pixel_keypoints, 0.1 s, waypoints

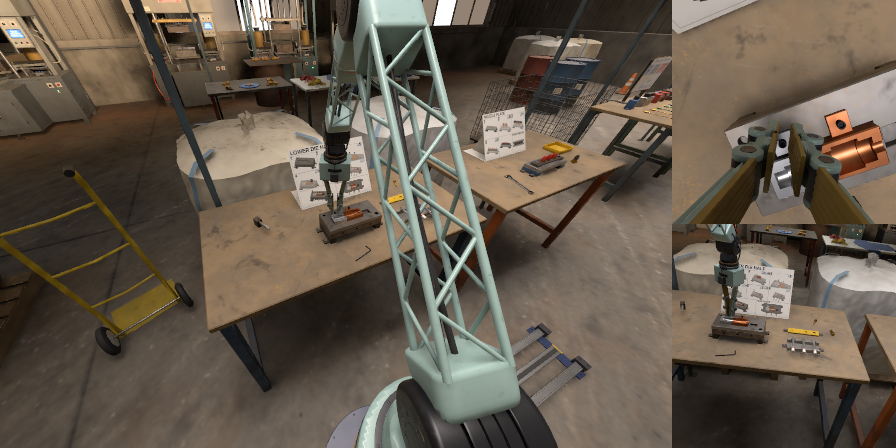R -4 -73 1077, -1 75 67, 100 4 -4, 14. Base. Camera 775, 0 -75 -67

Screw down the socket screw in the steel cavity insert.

R497440498493476494501474505
